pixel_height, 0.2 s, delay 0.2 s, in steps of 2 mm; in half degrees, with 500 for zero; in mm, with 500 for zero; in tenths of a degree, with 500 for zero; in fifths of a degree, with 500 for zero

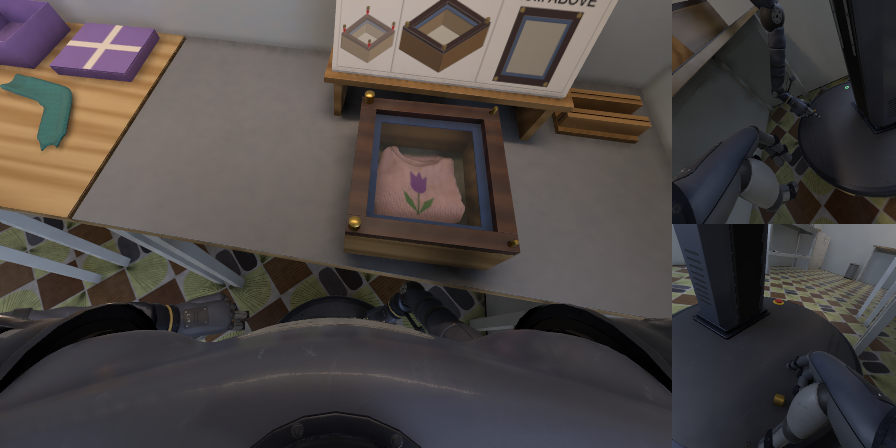R 134 945 13, 8 91 -41, -98 -1 -21, 72, tips 15 -12 123, 15 106 124, 7 44 74, -10 40 66, -21 39 59. L -236 630 35, 0 100 0, -97 0 -26, 28, tips 15 -25 125, 23 -68 126, 6 -69 126, -10 -40 66, -21 -39 60. Base. Head 0 66. Camera 1227, 0 91 41, 100 0 0

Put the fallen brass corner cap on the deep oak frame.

R376338138500500499499t501500501i500500500m500500500r500500500l501500500 L228325299t500500500i500500500m500500500l499500499 B500500500 E501500
